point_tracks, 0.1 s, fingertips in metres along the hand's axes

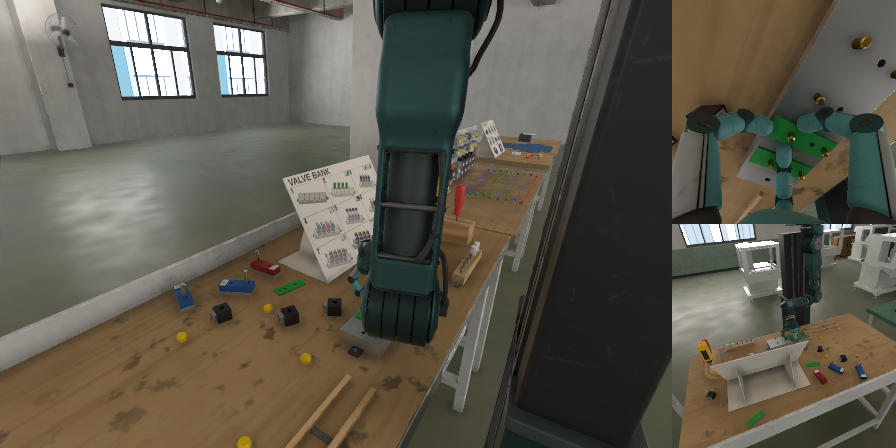R 91 185 774, -1 92 38, 81 23 -53, 32, tips 0 -23 135, 22 13 137, -22 12 137. Base. Camera 493, 1 -93 -38
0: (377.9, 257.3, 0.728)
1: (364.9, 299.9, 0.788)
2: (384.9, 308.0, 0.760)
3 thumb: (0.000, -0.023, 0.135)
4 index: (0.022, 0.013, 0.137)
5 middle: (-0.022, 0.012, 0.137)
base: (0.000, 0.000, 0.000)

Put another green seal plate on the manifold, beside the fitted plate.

0: (377.9, 257.2, 0.728)
1: (367.7, 301.0, 0.784)
2: (381.9, 306.7, 0.764)
3 thumb: (0.000, -0.022, 0.135)
4 index: (0.018, 0.011, 0.135)
5 middle: (-0.018, 0.010, 0.135)
